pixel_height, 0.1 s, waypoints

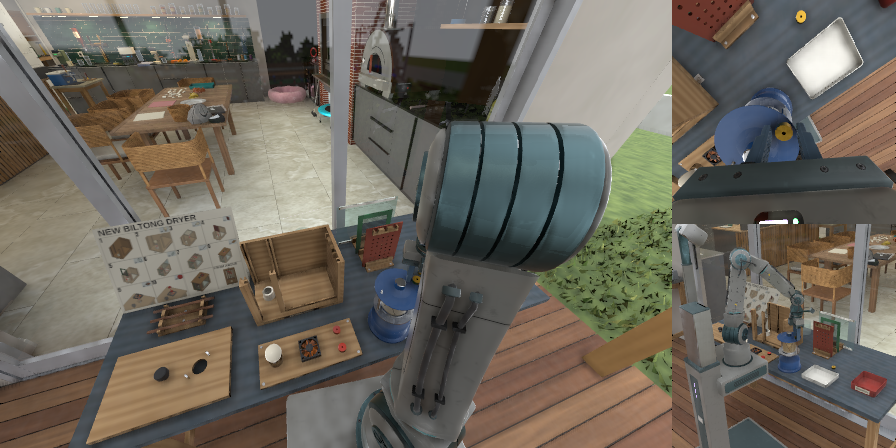R 229 538 394, 0 100 0, 97 0 -26, 35. Base. Camera 758, 0 65 76, 100 0 0

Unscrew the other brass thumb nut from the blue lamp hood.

R416278219500499500465 B500500500
